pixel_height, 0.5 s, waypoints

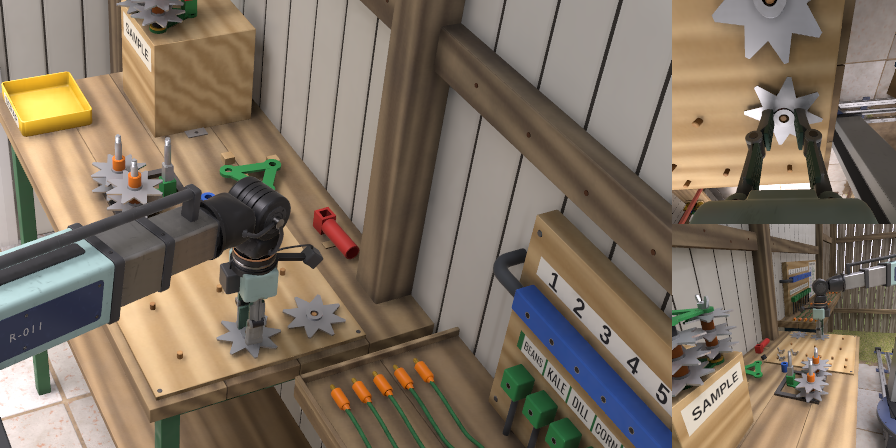R -19 1183 1239, 0 100 0, 41 0 -91, 25. Base. Camera 1184, 6 62 79, 100 -10 0

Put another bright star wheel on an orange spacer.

R247309030500499500487 B500500500
